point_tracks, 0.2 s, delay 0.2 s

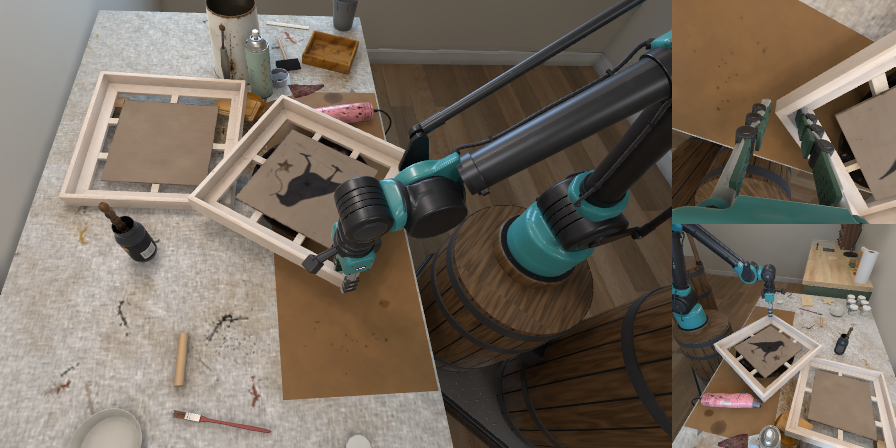R 16 105 762, -9 49 87, -31 -84 45, 35. Camera 1576, 9 -49 -87
0: (350.2, 249.2, 0.658)
1: (347.0, 287.2, 0.750)
2: (338.4, 262.6, 0.775)

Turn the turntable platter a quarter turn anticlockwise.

0: (390.2, 235.3, 0.679)
1: (386.1, 272.5, 0.773)
2: (369.9, 251.9, 0.793)
